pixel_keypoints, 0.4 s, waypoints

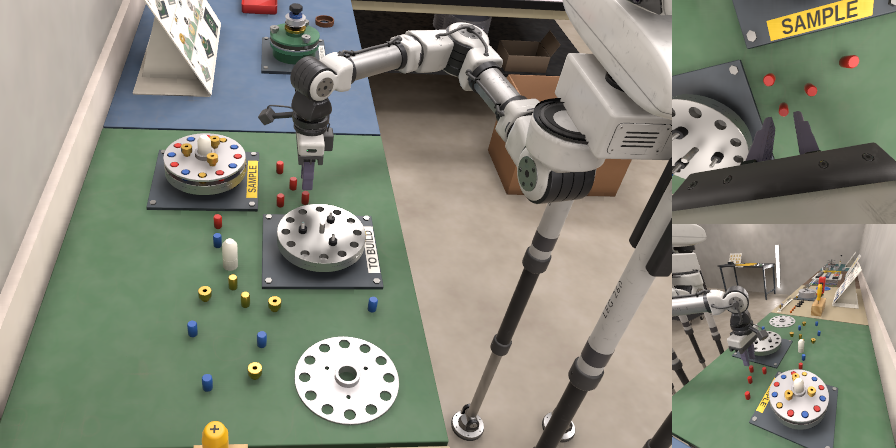R -59 -92 1334, -8 75 65, -9 -66 75, 27. Base. Camera 1729, 8 -75 -65

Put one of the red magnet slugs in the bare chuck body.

R472381519470464518468442518 B500500500
